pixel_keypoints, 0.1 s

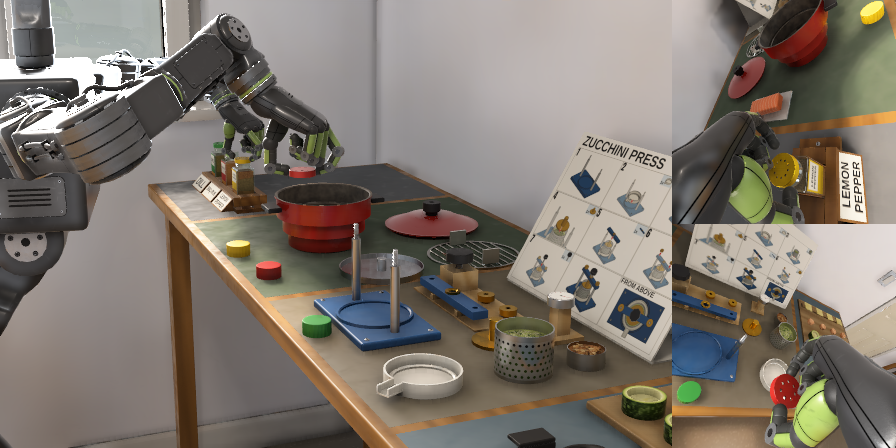R -48 -66 1510, 2 96 26, 100 0 -6, 20, tips 16 22 106, 17 71 107, 7 44 64, -10 41 57, -22 41 52. L -217 -144 2439, 2 96 27, -79 -15 60, 30, tips 16 -16 107, 16 -78 107, 6 -43 74, -10 -40 65, -21 -39 59. Base. Camera 611, -1 -96 -27

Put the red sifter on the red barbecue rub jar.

R464307500457431500475431500t500503499i501496499m500500501r500500500l500500500 L404319495399394495414397494t500500500i500499500m500500500r500500501l500500500 B500500500
